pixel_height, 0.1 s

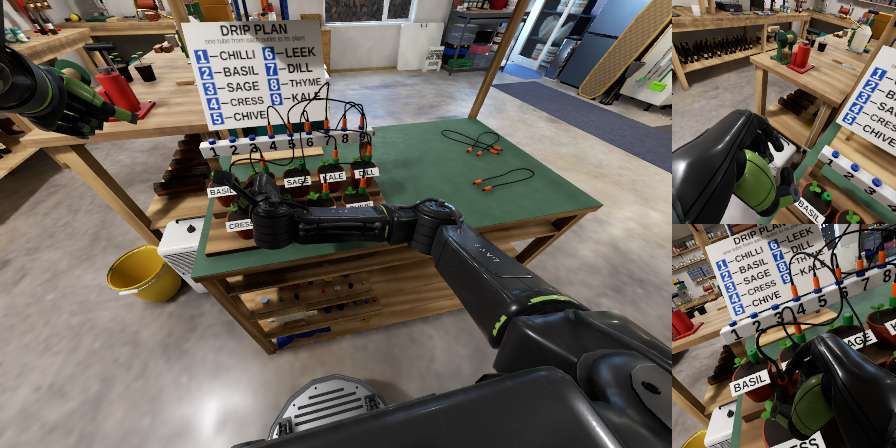R -229 356 416, -78 52 35, 33 -14 93, 2, tips 18 34 106, 18 57 107, 7 45 62, -10 43 56, -22 42 51. L -363 166 395, 27 71 64, 92 -1 -38, 12, tips 18 -28 106, 17 -66 108, 6 -43 74, -10 -40 66, -21 -39 60. Base. Camera 491, 0 74 67, 100 0 0

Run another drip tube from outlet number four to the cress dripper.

R241195130500500500498t500507497i501493496m500500500r500500500l500500500 L125118324500500500501t500500500i500500499m500500501r500500499l500500500 B500500500
